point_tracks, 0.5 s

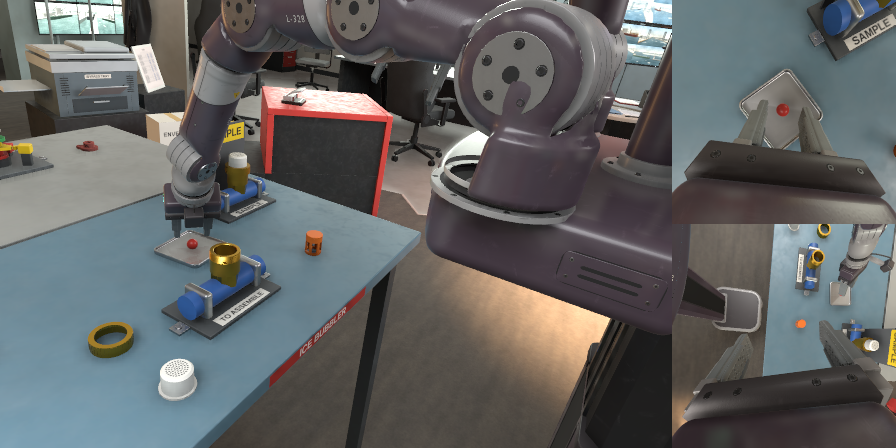R 120 -245 816, -41 91 6, -90 -42 10, 94. L -283 8 904, -27 51 82, 94 -5 34, 44. Base. Camera 490, 11 -89 -44
0: (431.3, 21.6, 0.809)
1: (432.3, 97.3, 0.810)
2: (373.3, 72.6, 0.821)
10: (191.8, 192.7, 0.806)
11: (207.8, 226.3, 0.915)
12: (173.6, 228.0, 0.893)
base: (0.000, 0.000, 0.000)

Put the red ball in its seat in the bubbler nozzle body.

0: (431.2, 21.6, 0.808)
1: (432.3, 97.3, 0.810)
2: (373.3, 72.6, 0.821)
10: (192.3, 198.9, 0.819)
11: (208.1, 231.3, 0.928)
12: (174.3, 233.1, 0.906)
